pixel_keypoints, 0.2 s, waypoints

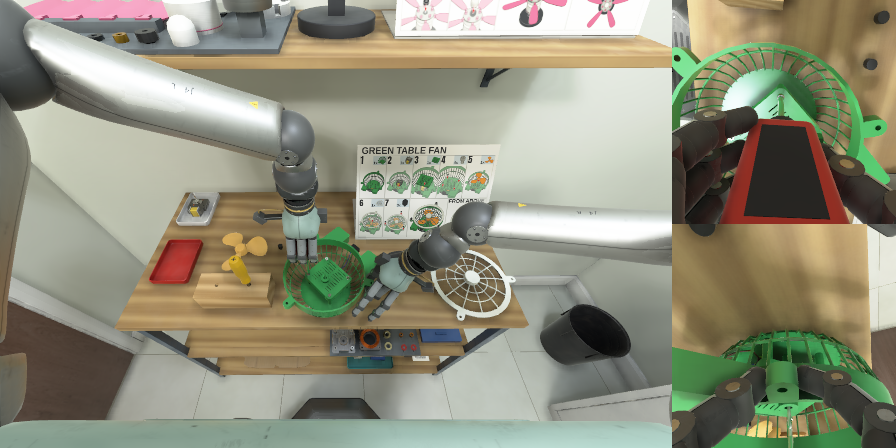R 89 154 666, -46 47 76, -26 74 -62, 13, tips 0 -17 144, 23 79 144, 0 13 146, -23 87 141. L -74 55 624, -2 62 78, 0 -78 62, 35, tips 0 25 144, 23 -25 147, 0 -28 145, -23 -24 146. Base. Head 0 50. Camera 701, 0 -64 -77

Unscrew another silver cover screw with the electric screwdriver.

R563563500534582494533592505t500529484i500501500m500460473r500500500 L464488513469525503468546517t500457475i500527490m500518495r500525491 B500500500
